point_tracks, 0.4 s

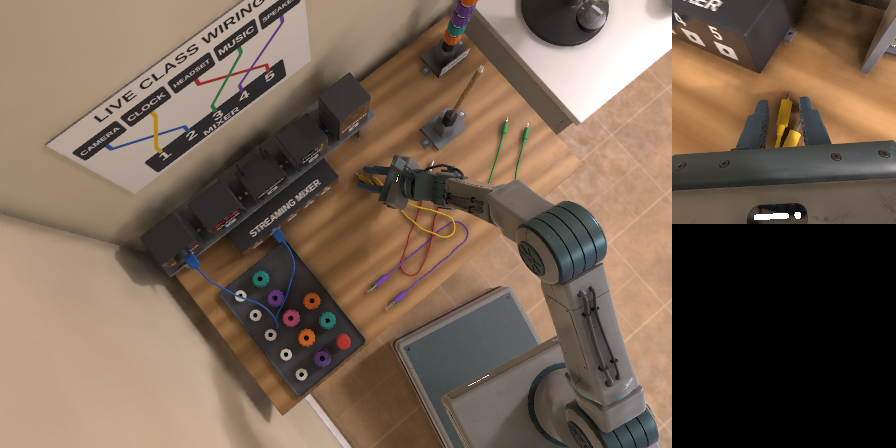R 72 -107 1215, -72 -16 67, 34 -93 14, 31. Camera 1206, 0 -15 -99
0: (407.3, 182.9, 1.135)
1: (361.9, 187.2, 1.212)
2: (369.1, 167.4, 1.219)

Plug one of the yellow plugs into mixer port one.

0: (406.4, 183.7, 1.144)
1: (361.4, 187.9, 1.221)
2: (368.6, 168.2, 1.228)
